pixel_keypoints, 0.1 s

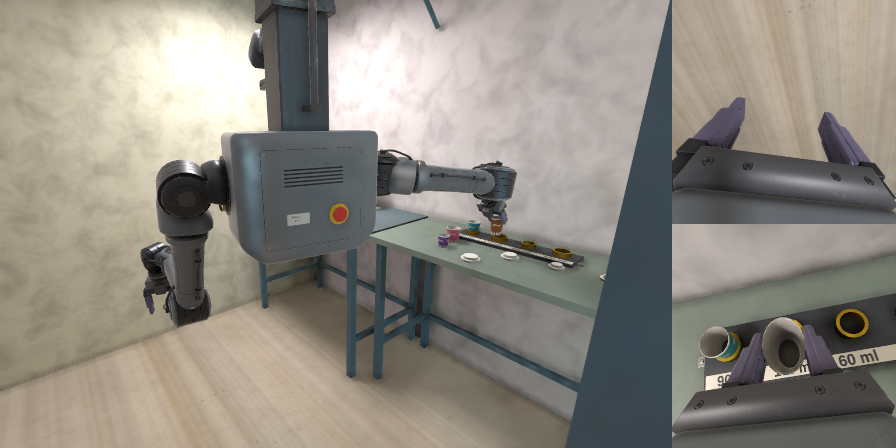R 677 -21 1427, 56 55 62, 62 21 -75, 48. L -602 296 1221, 3 93 36, 96 -12 25, 94. Base. Camera 1299, -1 -96 -28

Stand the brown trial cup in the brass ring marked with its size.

R654466511656489507669492514 L325578500 B500500500
